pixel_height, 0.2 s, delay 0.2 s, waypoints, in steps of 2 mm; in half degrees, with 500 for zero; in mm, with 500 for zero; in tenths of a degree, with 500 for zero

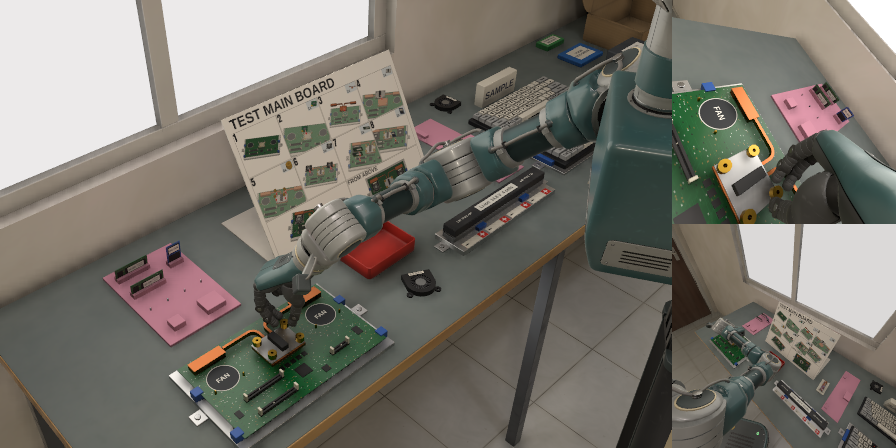R -90 944 924, 8 100 -3, -94 8 33, 12, tips 13 32 125, 24 59 124, 6 59 124, -10 41 56, -22 42 51. Base. Camera 1802, 0 63 78, 100 0 0

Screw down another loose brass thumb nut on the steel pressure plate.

R283317429500395499504t501499499i500502500m500503500r500499504l500499503 B500500500
